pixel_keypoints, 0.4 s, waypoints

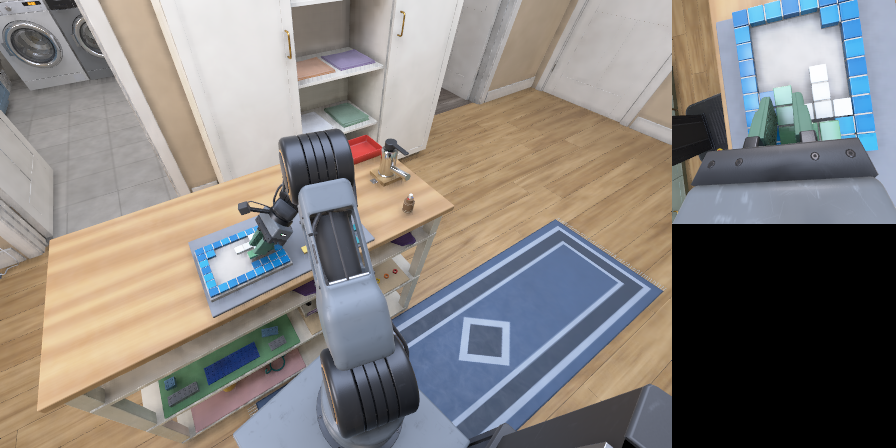R -213 61 819, -60 74 29, -51 -64 58, 22. Base. Camera 1514, 0 -67 -74

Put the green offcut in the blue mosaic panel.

R446487510425540512421529505 B500500500
